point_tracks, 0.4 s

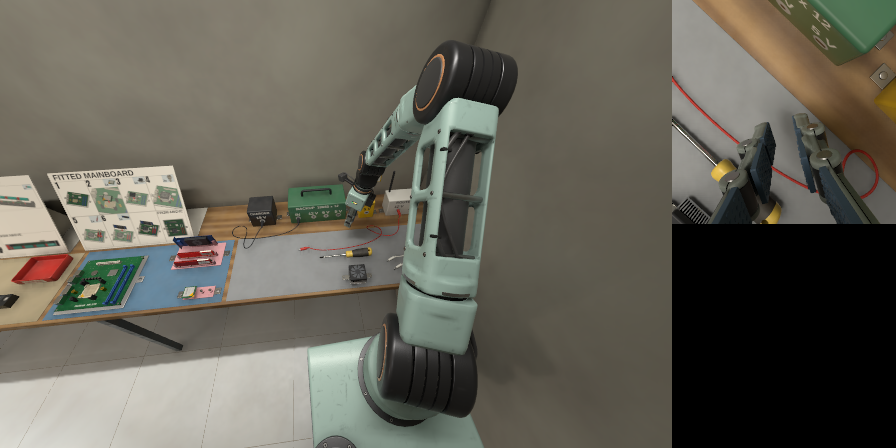R 54 -15 864, -17 56 81, 43 -70 57, 21. Camera 752, 0 -64 -77
0: (356.8, 199.0, 0.766)
1: (346.8, 222.8, 0.852)
2: (351.0, 215.5, 0.875)

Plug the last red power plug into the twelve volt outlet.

0: (331.6, 205.2, 0.755)
1: (325.3, 231.3, 0.833)
2: (325.6, 222.9, 0.859)
